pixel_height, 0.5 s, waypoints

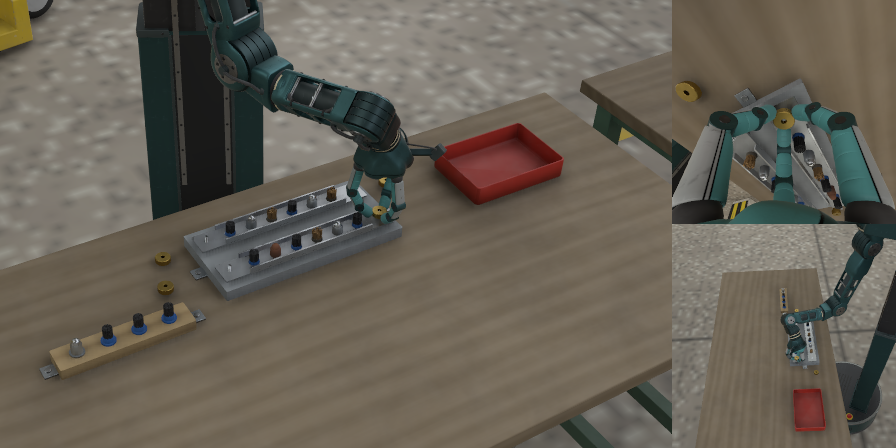R 120 1186 1521, 0 100 1, -45 0 -90, 21, tips 0 -19 152, 17 10 152, -16 9 152. Base. Camera 1229, 2 63 78, 100 -4 0

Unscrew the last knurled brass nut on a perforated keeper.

R379208043500583500506t500497500i503501499m498501499 B500500500
